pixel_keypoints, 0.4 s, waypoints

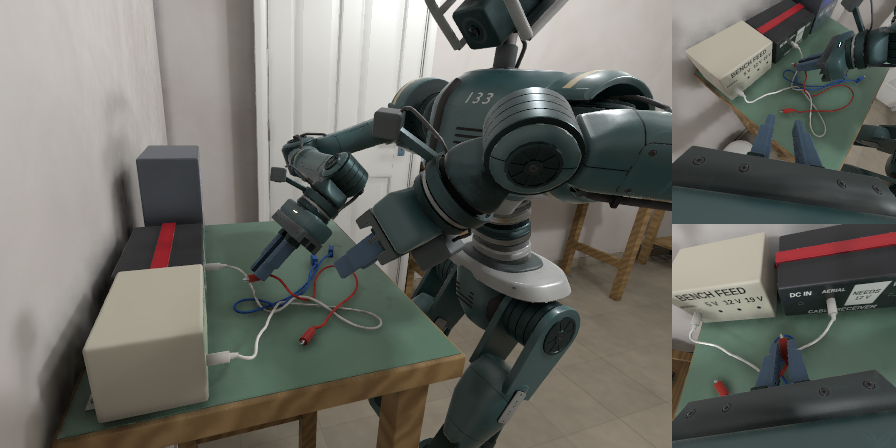R -121 74 600, -66 75 -9, -47 -32 82, 12. L 23 41 408, -57 49 67, 67 -20 71, 26. Base. Camera 1238, 5 -94 -33

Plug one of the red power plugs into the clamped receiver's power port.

R454494500404574528403566514 L600471501 B500500500
